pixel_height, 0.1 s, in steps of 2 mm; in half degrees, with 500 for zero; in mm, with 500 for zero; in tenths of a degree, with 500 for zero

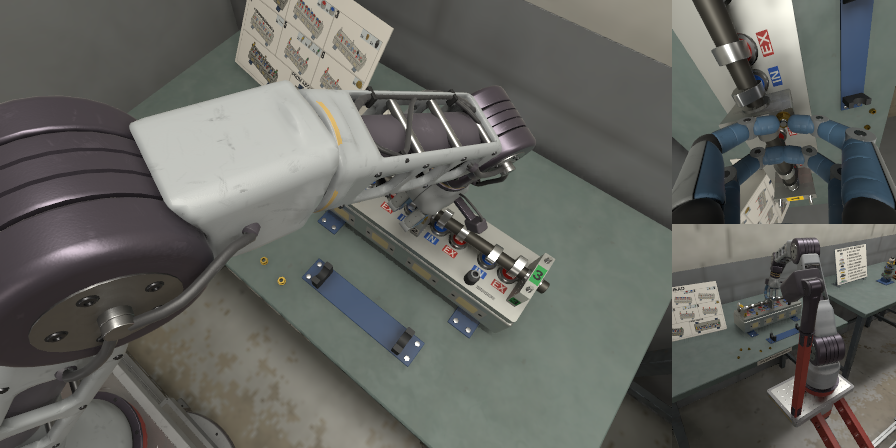R 129 580 304, -12 98 16, -81 0 -59, 7, tips 18 -12 130, 18 12 131, -18 4 130, -18 -6 130. Base. Camera 1639, -1 91 42, 100 1 0

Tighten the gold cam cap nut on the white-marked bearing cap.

R414207528500501500502t501500500i500501500m500501500r500499500
